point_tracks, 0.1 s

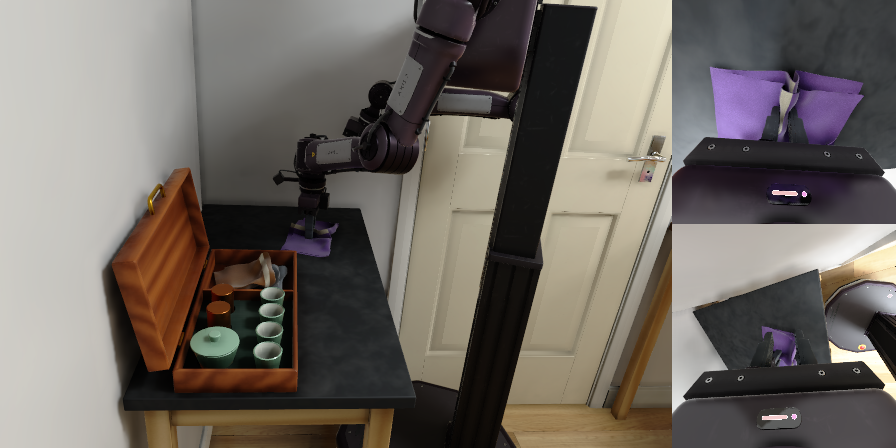R 44 -166 1423, -37 83 42, 92 39 4, 30. L -69 23 1355, -7 91 42, 16 -40 90, 12. Base. Camera 600, 6 -91 -41
0: (367.8, 124.2, 1.373)
1: (342.4, 159.8, 1.422)
2: (358.9, 167.0, 1.424)
10: (311.0, 189.3, 1.305)
11: (310.1, 229.1, 1.370)
12: (307.6, 234.2, 1.341)
base: (0.000, 0.000, 0.000)

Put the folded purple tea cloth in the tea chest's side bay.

0: (367.6, 124.2, 1.373)
1: (342.3, 159.9, 1.423)
2: (358.8, 167.0, 1.425)
10: (310.9, 187.6, 1.302)
11: (309.8, 228.1, 1.364)
12: (307.8, 232.3, 1.340)
base: (0.000, 0.000, -0.001)
